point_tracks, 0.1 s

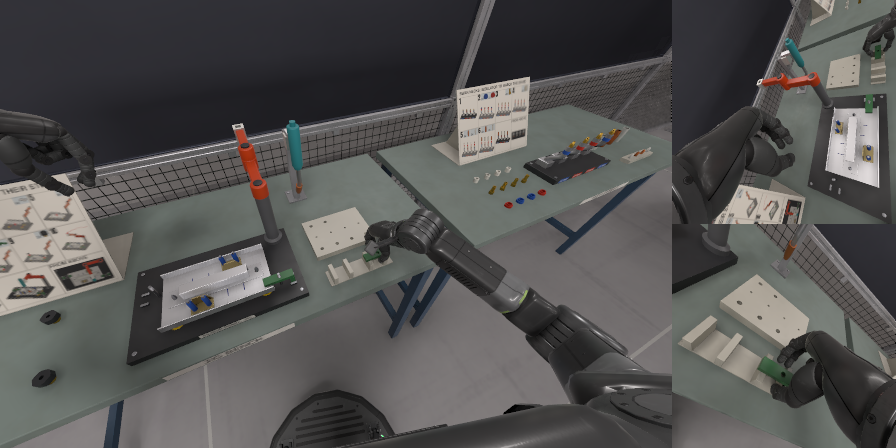R 116 82 701, 0 68 73, -40 -67 62, 34, tips 15 22 124, 23 71 126, 7 71 126, -10 41 66, -21 39 60. L -424 -67 396, 0 68 73, -44 66 -61, 12, tips 15 -33 125, 24 -60 126, 6 -61 125, -10 -40 66, -22 -39 60. Base. Head -9 47. Camera 616, 0 -68 -73
0: (381.4, 223.0, 0.613)
1: (380.4, 258.6, 0.684)
2: (370.9, 244.6, 0.718)
3: (0.015, 0.022, 0.124)
4: (0.023, 0.071, 0.126)
5: (0.007, 0.071, 0.126)
6: (-0.010, 0.041, 0.066)
7: (-0.021, 0.039, 0.060)
10: (-1.4, 105.3, 0.308)
11: (62.1, 187.4, 0.386)
12: (84.0, 176.2, 0.406)
13: (0.015, -0.033, 0.125)
14: (0.024, -0.060, 0.126)
15: (0.006, -0.061, 0.125)
16: (-0.010, -0.040, 0.066)
17: (-0.022, -0.039, 0.060)
base: (0.000, 0.000, 0.000)
head: (-0.155, 0.819)

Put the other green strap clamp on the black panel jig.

0: (381.4, 223.4, 0.614)
1: (380.4, 259.0, 0.685)
2: (370.9, 244.9, 0.719)
3: (0.015, 0.022, 0.125)
4: (0.023, 0.070, 0.125)
5: (0.007, 0.070, 0.125)
10: (-1.4, 105.3, 0.308)
11: (62.2, 187.3, 0.386)
12: (84.0, 176.2, 0.406)
17: (-0.021, -0.039, 0.059)
